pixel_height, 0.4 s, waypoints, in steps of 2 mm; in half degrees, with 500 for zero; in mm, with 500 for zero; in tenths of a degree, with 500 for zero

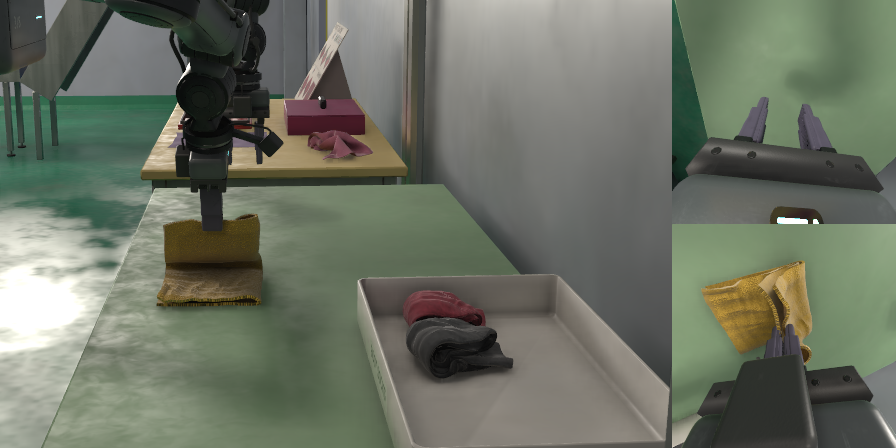R -177 357 1473, -2 95 32, -4 -32 95, 6. L -165 339 1881, 1 100 0, 100 -1 7, 44. Base. Camera 1260, 0 24 97, 100 0 0

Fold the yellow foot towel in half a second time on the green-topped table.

R210261430523500503501 L243156461500500500500 B500500500
